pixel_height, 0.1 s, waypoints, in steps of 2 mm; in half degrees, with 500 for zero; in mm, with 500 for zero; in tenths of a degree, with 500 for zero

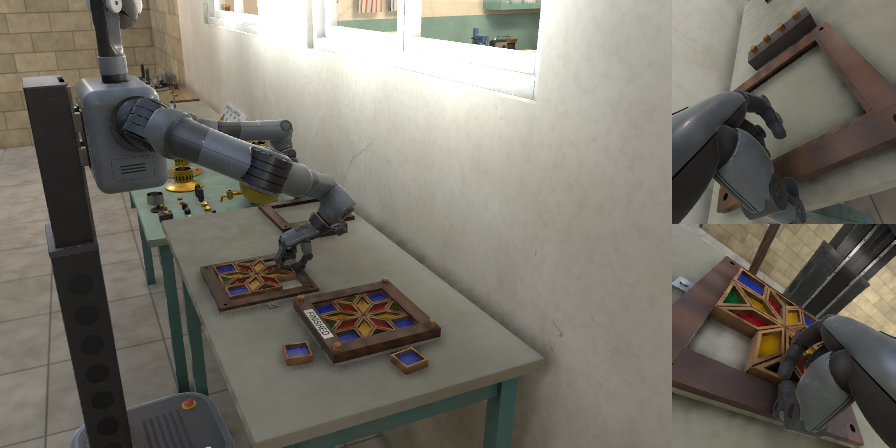R -135 710 1472, -19 98 -4, -97 -20 -17, 0, tips 17 38 107, 25 55 109, 6 45 63, -13 42 57. L -159 700 2042, 2 100 -2, -56 2 83, 28, tips 17 -16 108, 27 -77 109, 6 -44 75, -13 -40 67. Base. Camera 1547, -1 37 93, 100 2 0

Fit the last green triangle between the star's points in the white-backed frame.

R289269419500500500501t501506497i499495497m500500500r500499501 L293196424500500500499t500499500i500500500m500500500r500500500
